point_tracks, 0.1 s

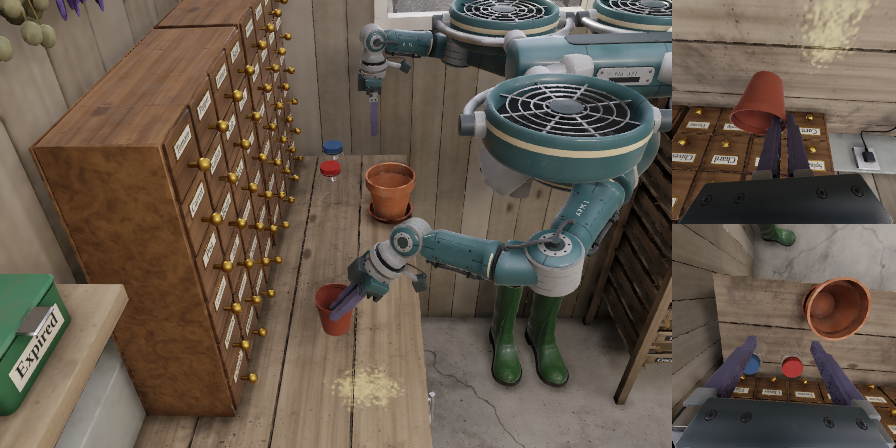R 103 -273 1469, 5 80 60, -6 60 -79, 80. L 0 166 1031, -55 63 55, 4 68 -73, 7. Camera 894, -5 -80 -60
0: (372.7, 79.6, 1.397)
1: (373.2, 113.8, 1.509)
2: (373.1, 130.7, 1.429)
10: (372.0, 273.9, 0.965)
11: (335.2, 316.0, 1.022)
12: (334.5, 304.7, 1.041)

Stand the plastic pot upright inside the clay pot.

0: (372.6, 79.5, 1.397)
1: (373.1, 113.7, 1.509)
2: (373.0, 130.6, 1.429)
10: (376.9, 250.7, 0.997)
11: (341.2, 290.1, 1.060)
12: (341.8, 280.2, 1.079)
